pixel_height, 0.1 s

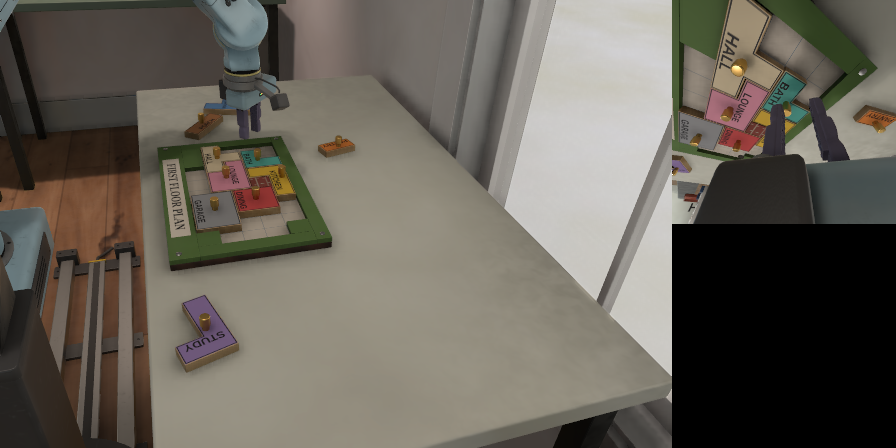R -149 459 966, 0 100 1, 47 -1 88, 26. Base. Camera 537, 2 57 82, 100 -4 0

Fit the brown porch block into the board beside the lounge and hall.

R233122078500500500500
